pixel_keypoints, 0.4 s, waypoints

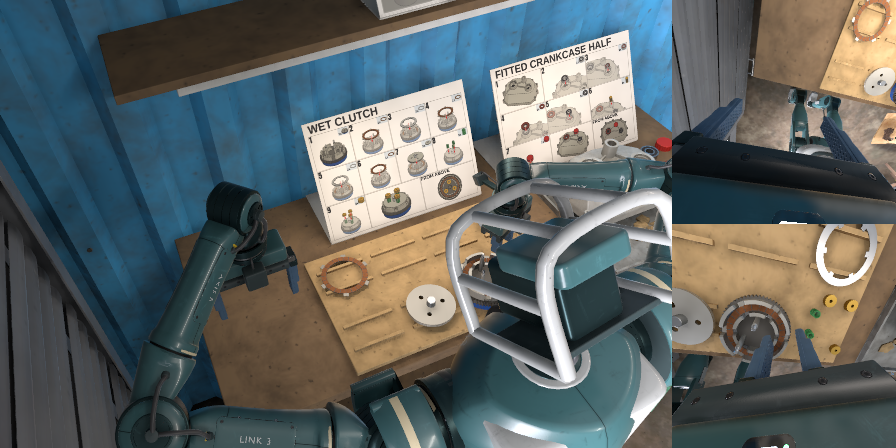R 359 39 1315, 11 61 79, 69 -62 38, 32. L -125 119 982, 6 68 73, 92 -32 22, 110. Base. Camera 1126, -6 -68 -73

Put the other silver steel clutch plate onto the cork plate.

R670443496652502503676496488 L409536500
